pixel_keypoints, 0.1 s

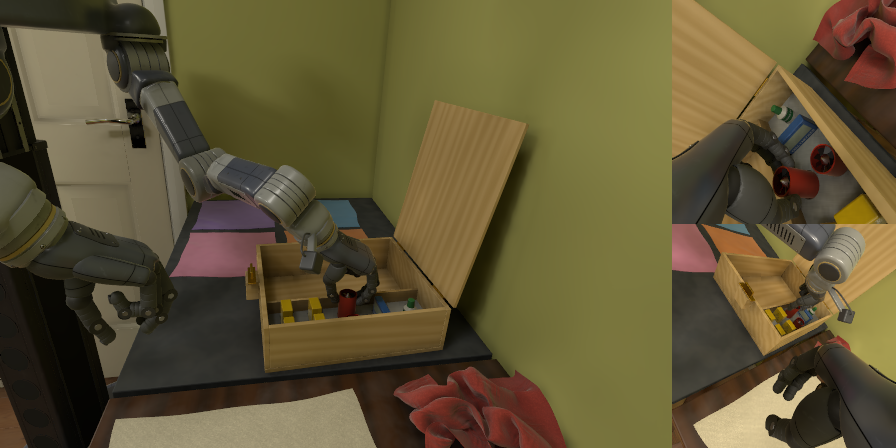R -233 112 425, -5 91 40, 76 -22 61, 23, tips 16 28 125, 24 66 125, 7 66 125, -10 41 66, -21 39 59. L 22 130 683, -9 79 60, -98 3 -19, 26, tips 14 -25 124, 23 -66 125, 7 -66 125, -11 -43 56, -22 -42 51. Base. Camera 469, 5 -91 -40

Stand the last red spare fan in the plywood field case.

R271502500268661497313637503t500500500r500500500l500500500 L520531500503608502520606498t500489497i499505499m500505499r500500500l501501500 B500500500
